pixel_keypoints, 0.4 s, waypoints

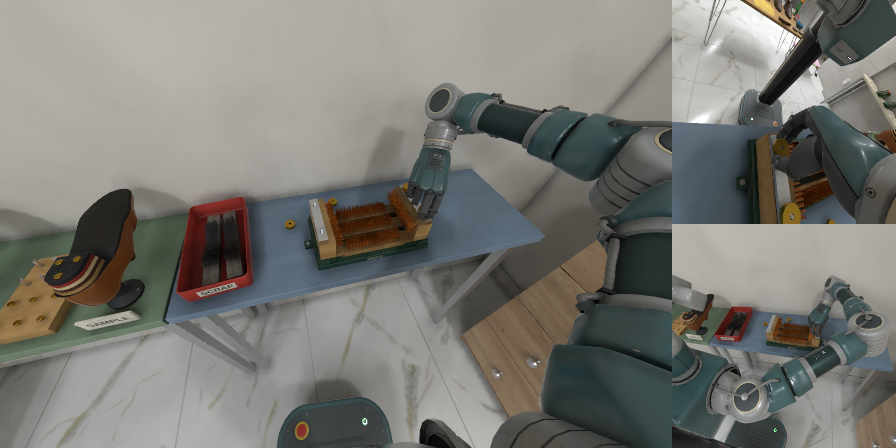R 217 -38 544, 1 66 75, -31 71 -63, 22, tips 15 28 124, 23 65 125, 6 65 125, -10 40 63, -21 40 56. Base. Camera 1300, 0 -66 -75

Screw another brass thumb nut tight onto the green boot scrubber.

R606412498592474480583478516t502522493i499492498m500492497r500500495l500501497 B500500500
